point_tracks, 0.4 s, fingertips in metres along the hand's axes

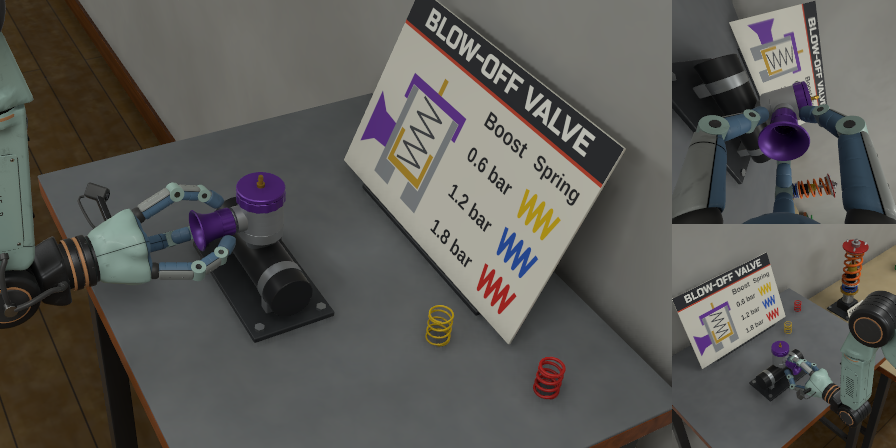R -146 1 1163, 88 -26 39, 37 -12 -92, 41, tips 0 -28 147, 25 14 147, -24 14 147. Base. Camera 857, 5 -77 -63
0: (115.9, 251.1, 1.116)
1: (206.8, 226.8, 1.191)
2: (219.9, 220.9, 1.135)
3 thumb: (0.000, -0.028, 0.147)
4 index: (0.025, 0.014, 0.147)
5 middle: (-0.024, 0.014, 0.147)
base: (0.000, 0.000, 0.000)

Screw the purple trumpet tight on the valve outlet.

0: (116.0, 251.2, 1.116)
1: (214.9, 244.8, 1.180)
2: (211.4, 202.0, 1.146)
4 index: (0.025, 0.015, 0.147)
5 middle: (-0.025, 0.014, 0.147)
